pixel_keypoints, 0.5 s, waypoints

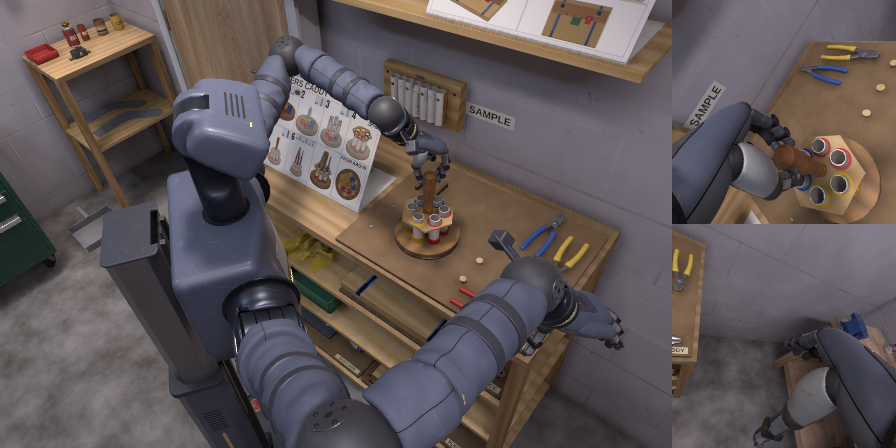R 350 177 770, 9 71 70, 96 -25 13, 96, tips 15 -12 123, 21 106 124, 4 106 125, -13 107 122, -28 104 102. L 224 -112 1199, 8 71 70, -95 26 -15, 23, tips 16 -27 124, 24 -66 126, 5 -66 125, -9 -40 58, -21 -39 53. Base. Camera 1004, -9 -71 -70

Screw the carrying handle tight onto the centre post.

R745599500 L594367500586426508597432492t501486496i499508498m500507497r499498498l500499499 B500500500
